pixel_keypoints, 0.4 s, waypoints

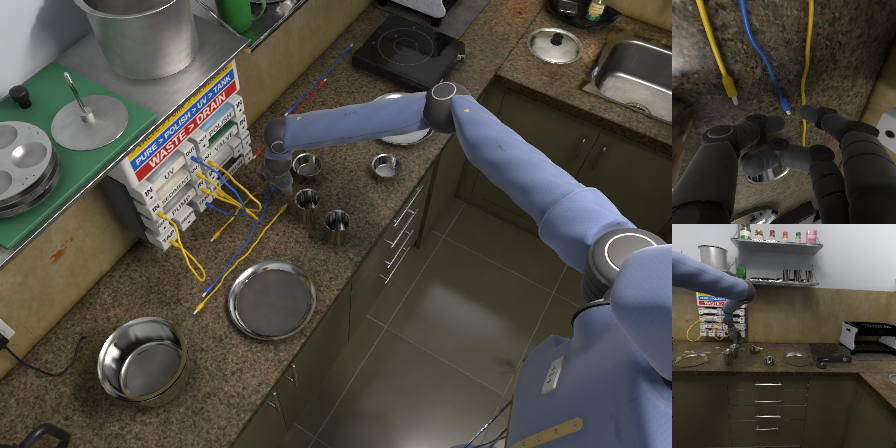R -190 -128 1813, -13 16 98, -70 -72 3, 0, tips 0 -10 169, 15 29 178, -15 -26 119. Base. Camera 1502, 0 -55 -83

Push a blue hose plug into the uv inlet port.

R440431509441446509437439508t500500500i500500500m500500501 B500500500
